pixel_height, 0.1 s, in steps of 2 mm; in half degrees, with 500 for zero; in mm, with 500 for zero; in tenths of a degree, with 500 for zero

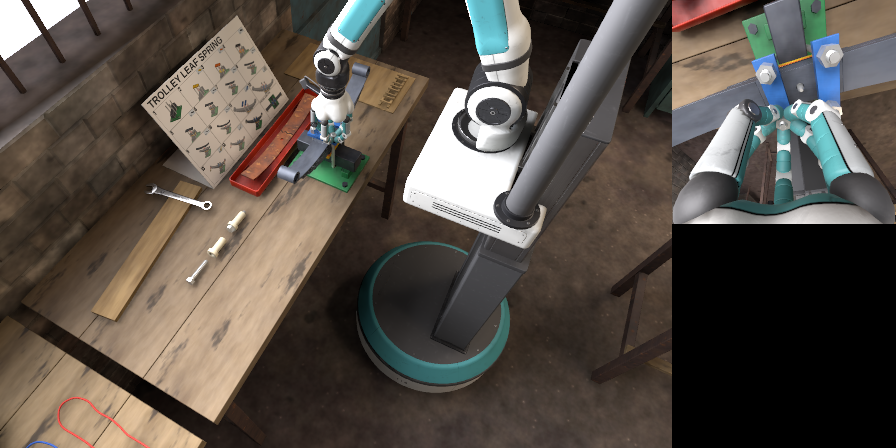R -11 907 853, 0 100 0, 99 0 -13, 13, tips 0 -14 146, 12 -4 145, 8 11 145, -10 13 146, -15 -5 146. Base. Camera 1923, 0 85 53, 100 0 0

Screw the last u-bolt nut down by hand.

R332133509500499500499t500499500i501500500m501500500r500501500l500500499 B500500500
